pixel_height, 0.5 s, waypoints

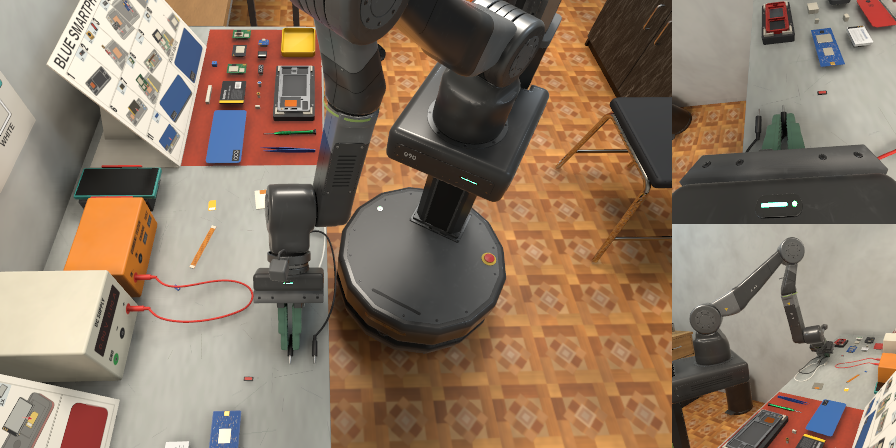R -60 730 247, 1 67 -74, -100 0 -2, 8. Base. Camera 751, 2 83 55, 100 -2 0

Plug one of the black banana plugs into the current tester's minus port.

R266314112492536502492 B500500500
